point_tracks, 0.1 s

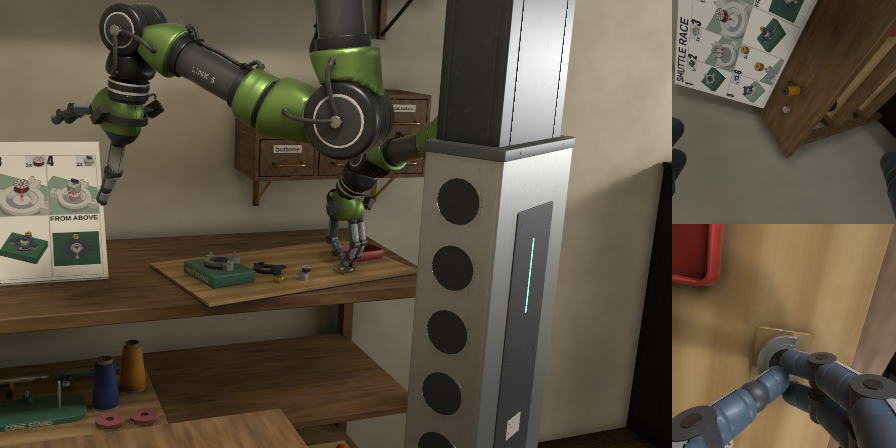R 21 75 1734, 1 98 19, 76 11 -64, 0, tips 0 -5 145, 12 7 147, -12 5 146. L -397 -107 1246, -64 49 59, 47 86 -20, 126, tips 0 75 145, 12 -74 147, -12 -74 147. Base. Camera 512, 5 -97 -23
0: (344.0, 203.0, 1.711)
1: (340.9, 256.4, 1.740)
2: (347.9, 257.7, 1.727)
3: (0.000, -0.005, 0.145)
4: (0.012, 0.007, 0.147)
5: (-0.012, 0.005, 0.146)
10: (119.6, 111.2, 1.175)
11: (102.4, 194.3, 1.232)
12: (64.1, 116.3, 1.261)
13: (0.000, 0.075, 0.145)
14: (0.012, -0.074, 0.147)
15: (-0.012, -0.074, 0.147)
base: (0.000, 0.000, 0.000)

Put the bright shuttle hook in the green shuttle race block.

0: (344.5, 200.5, 1.710)
1: (341.3, 254.0, 1.739)
2: (348.5, 255.3, 1.726)
3: (0.000, -0.002, 0.144)
4: (0.012, 0.002, 0.145)
5: (-0.012, 0.004, 0.145)
10: (119.6, 111.1, 1.175)
11: (102.5, 194.3, 1.232)
12: (64.1, 116.3, 1.260)
